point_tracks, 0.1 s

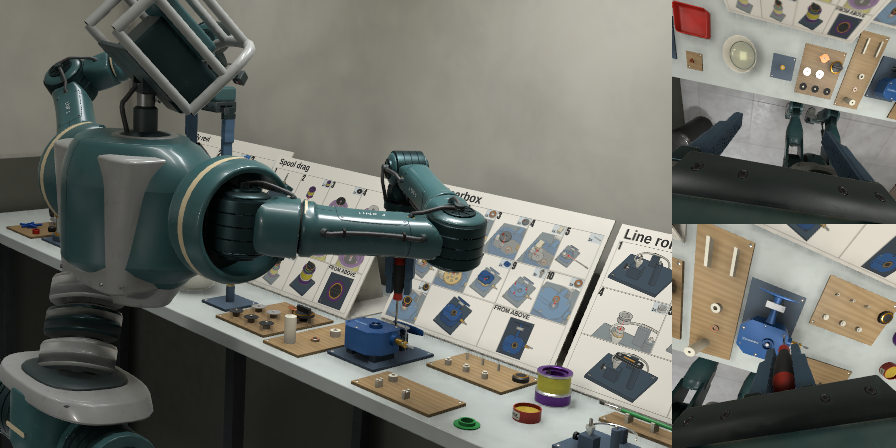R 110 109 1862, -5 98 20, 96 10 -25, 20. L -245 -148 2056, -5 98 20, 64 19 -74, 110. Base. Camera 1416, 5 -98 -20
0: (402.3, 218.3, 1.838)
1: (386.6, 284.2, 1.867)
2: (409.2, 287.0, 1.857)
10: (209.3, 83.7, 2.032)
11: (226.9, 150.9, 2.008)
12: (189.4, 141.9, 2.104)
base: (0.000, 0.000, 0.000)

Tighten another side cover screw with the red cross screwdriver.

0: (401.6, 221.7, 1.839)
1: (392.2, 288.0, 1.868)
2: (403.3, 289.7, 1.860)
